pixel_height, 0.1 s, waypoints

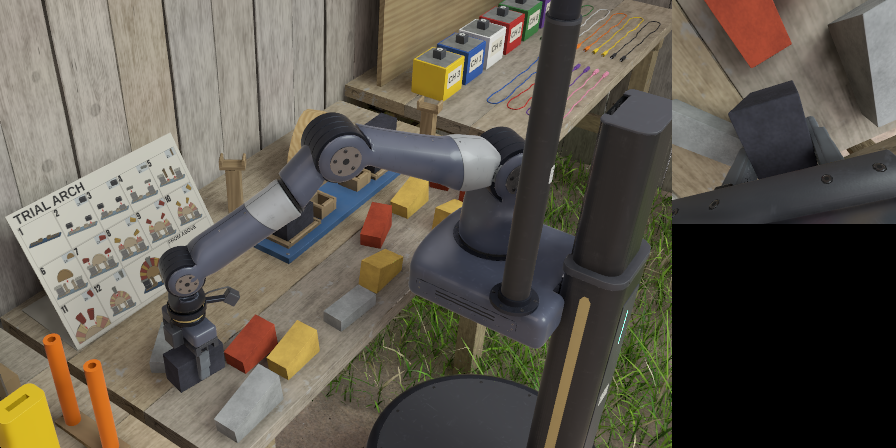R -256 1132 1103, 1 100 0, 67 0 -75, 50. Base. Camera 1197, 0 59 81, 100 -1 0

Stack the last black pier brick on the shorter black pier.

R207325105500501500491 B500500500
